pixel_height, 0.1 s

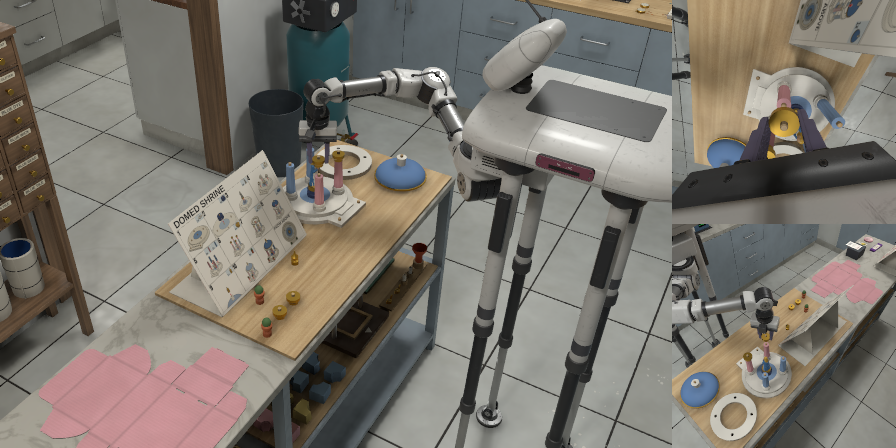R -48 1247 1937, 1 100 0, -100 1 1, 38. Base. Camera 1477, 0 61 79, 100 0 0

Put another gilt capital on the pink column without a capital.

R318159225500500500462 B500500500
